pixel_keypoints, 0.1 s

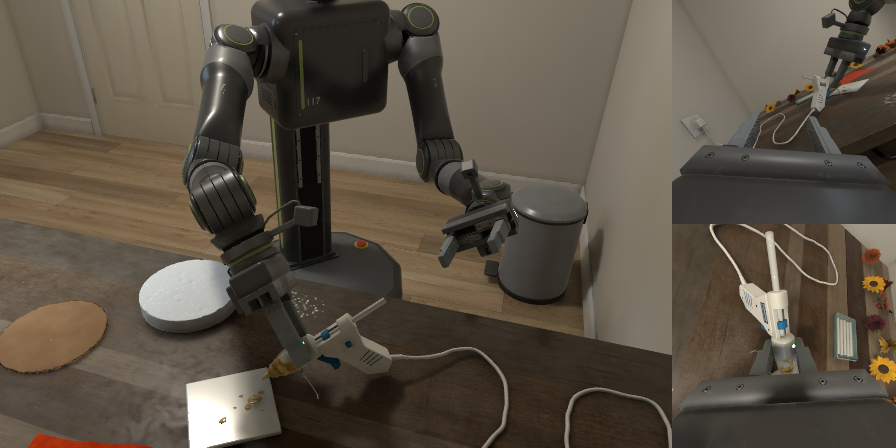R -41 157 686, 48 88 -2, -12 4 -99, 30. L 196 40 821, -40 38 -83, -79 31 52, 68. Camera 566, -1 -85 -53

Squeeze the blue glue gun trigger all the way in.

R445528523488654496484659540 L645494500
